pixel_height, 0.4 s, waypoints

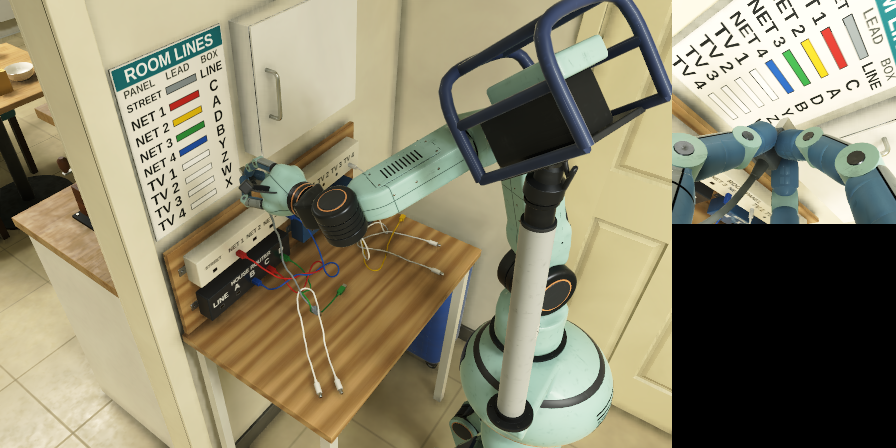R -164 615 874, -66 18 72, 58 -48 66, 5, tips 0 -14 146, 2 1 145, -13 8 145. Base. Camera 1200, 0 64 76, 100 1 0

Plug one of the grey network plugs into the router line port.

R250173585500500500495t499511494i496497498m512490492 B500500500
